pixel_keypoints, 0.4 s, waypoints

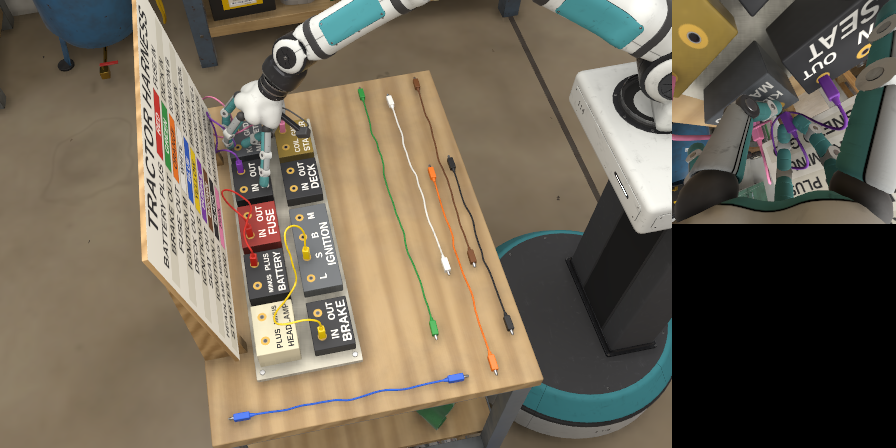R -200 -172 1419, -51 55 66, -84 -16 -52, 22, tips 0 -18 147, 113 -37 129, 12 16 147, -11 15 147, -113 -36 129. Base. Camera 1171, -5 -55 -84

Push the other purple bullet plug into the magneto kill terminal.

R422311494411375497398372505t500500500i501500499m486494493r513499496l500500500
